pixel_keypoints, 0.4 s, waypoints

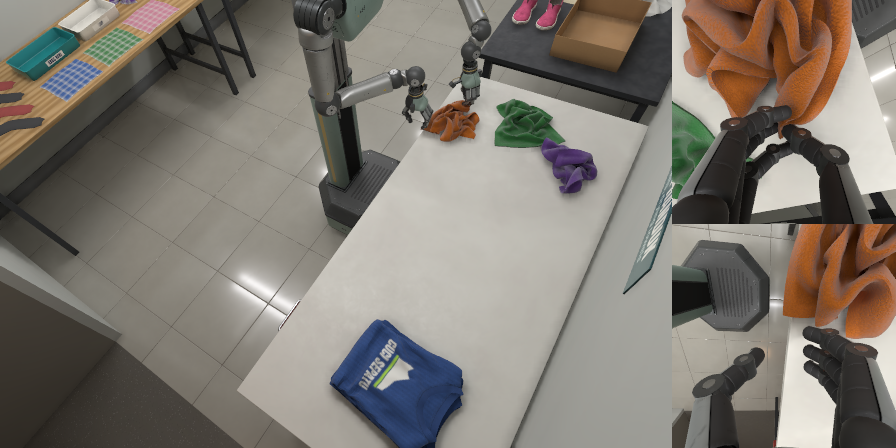R 349 -440 1870, 19 54 82, 89 26 -38, 44, tips 0 -32 145, 23 30 147, 0 30 147, -23 31 146. L 578 -539 1910, 18 63 75, -33 -68 65, 1, tips 0 6 144, 23 -1 143, 0 -13 149, -23 8 141. Base. Camera 2266, -14 -52 -84

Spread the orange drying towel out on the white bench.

R579313500572344501589347499t500500500i500500500m500500500r500500500 L631272494631308491632310495t500478487i500504498m500521492r500500499 B500500500
